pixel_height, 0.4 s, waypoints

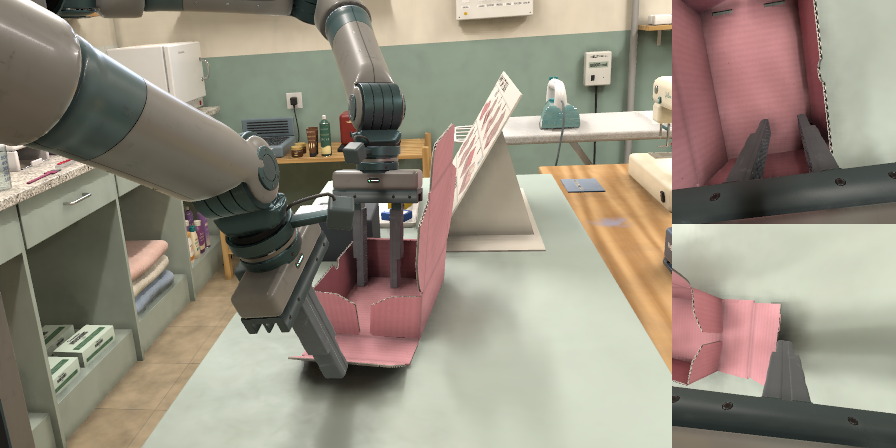R -29 370 689, 29 92 27, -31 36 -88, 0. L 38 389 988, -5 98 -17, -96 0 29, 40. Base. Camera 406, -2 29 96, 100 7 0

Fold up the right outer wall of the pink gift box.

R342342045520488510500 L378287001499500500500 B500500500
